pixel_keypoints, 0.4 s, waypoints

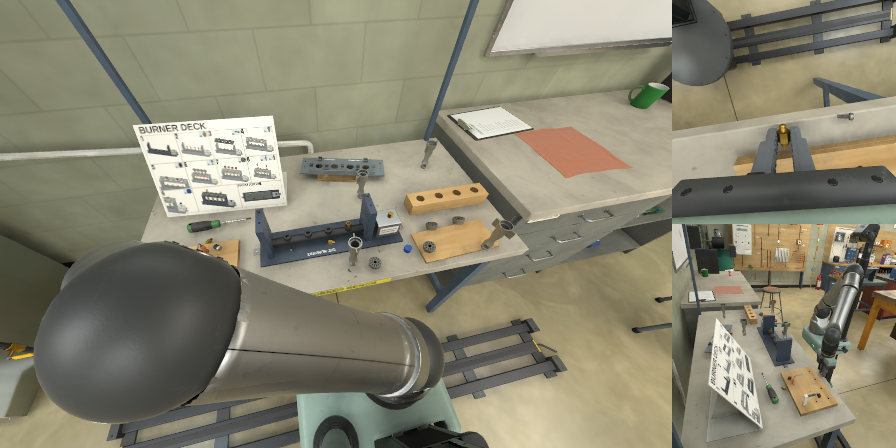R -340 219 603, 0 61 79, -99 10 -8, 15. Base. Camera 635, 0 -60 -80

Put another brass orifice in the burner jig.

R351584472379610479372615474
